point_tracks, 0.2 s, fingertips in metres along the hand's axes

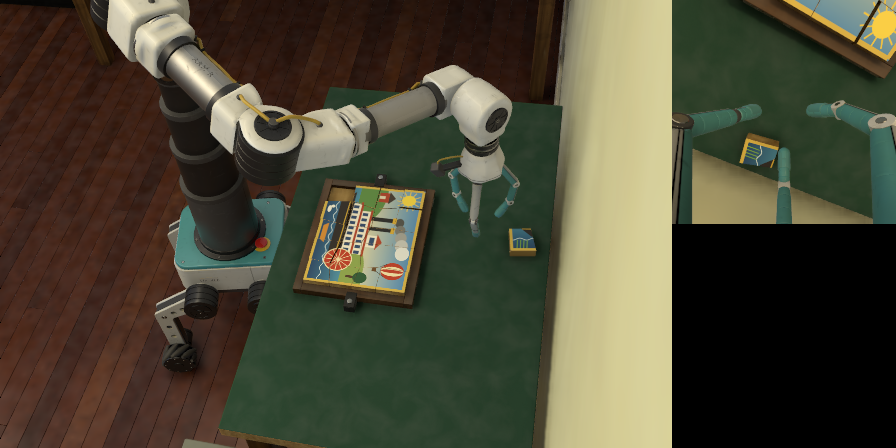R 279 -13 1614, 12 61 78, 28 -77 57, 60, tips 0 -36 199, 32 18 199, -31 18 199. Base. Camera 1354, -10 -61 -78
0: (479.9, 175.4, 1.520)
1: (475.1, 232.3, 1.591)
2: (482.7, 200.6, 1.636)
3 thumb: (0.000, -0.036, 0.199)
4 index: (0.032, 0.018, 0.199)
5 middle: (-0.031, 0.018, 0.199)
base: (0.000, 0.000, 0.000)

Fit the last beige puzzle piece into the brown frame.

0: (517.6, 183.9, 1.513)
1: (514.9, 241.3, 1.581)
2: (512.4, 208.8, 1.631)
4 index: (0.031, 0.018, 0.199)
5 middle: (-0.032, 0.019, 0.199)
